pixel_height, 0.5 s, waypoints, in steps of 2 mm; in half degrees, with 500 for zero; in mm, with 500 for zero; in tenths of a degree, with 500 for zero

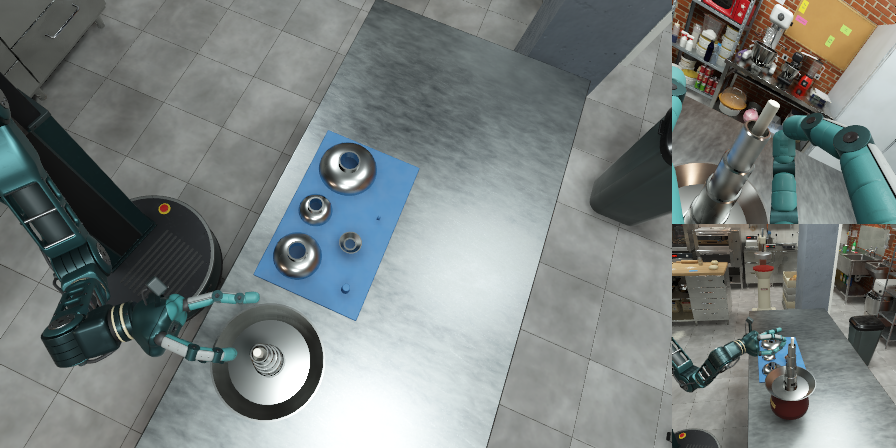R -120 737 54, 94 -2 -35, -35 1 -94, 52, tips 0 -89 151, 7 4 151, -6 3 151. Base. Camera 2019, 6 94 34, 100 -6 0

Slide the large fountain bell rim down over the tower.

R252272609504503513485t500500500i497498498m506496496
